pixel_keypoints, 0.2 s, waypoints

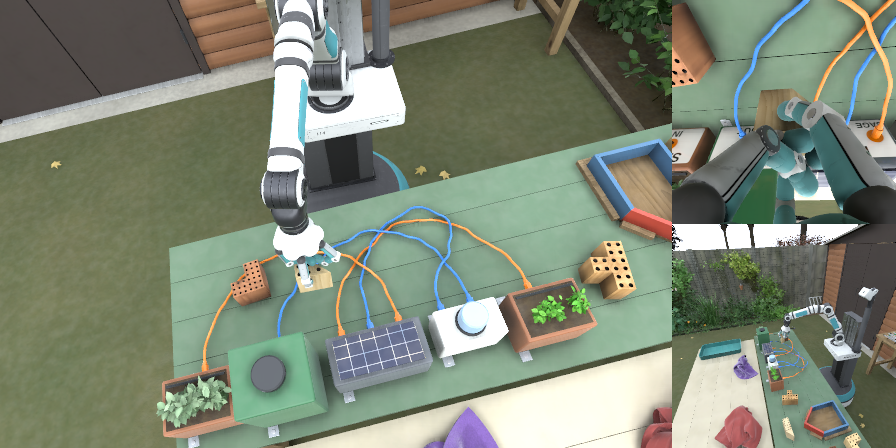R -67 93 963, 11 62 78, 67 53 -51, 50, tips 0 30 96, 7 -6 147, 16 22 108, -23 35 146, 16 4 113. Base. Camera 1028, -10 -47 -88

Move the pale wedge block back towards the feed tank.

R459527542461561534475582542t500498505i492507495m500501500r506492497l503502494 B500500500
